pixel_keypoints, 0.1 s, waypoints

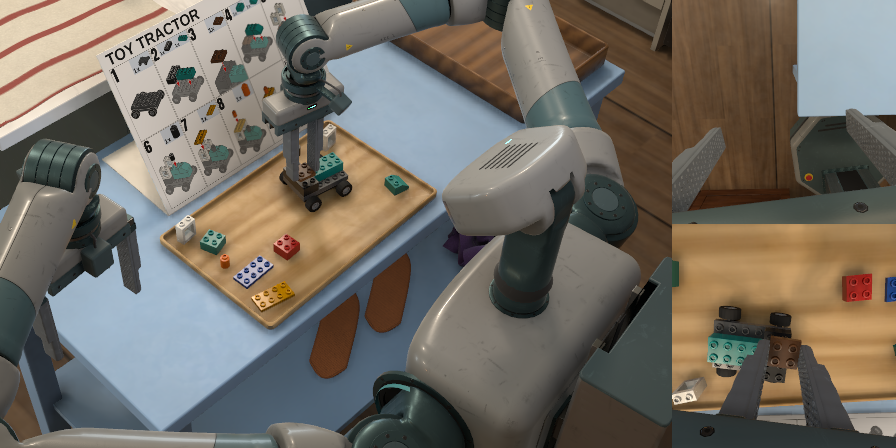R -56 -96 1794, -3 68 73, -82 40 -41, 31. L -315 118 1380, -3 67 74, 61 -57 55, 128. Camera 1358, 3 -67 -74

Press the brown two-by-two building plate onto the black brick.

R467326510470402506461409513 L245543500
